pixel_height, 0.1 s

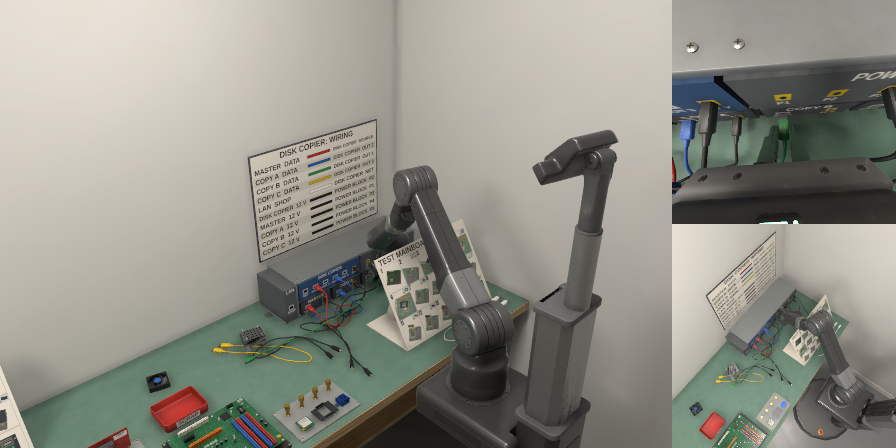R 92 1148 1865, -33 85 42, 76 -3 65, 15. Base. Camera 1189, -2 44 90, 100 4 0

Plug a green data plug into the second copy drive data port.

R371276041500500500485 B500500500
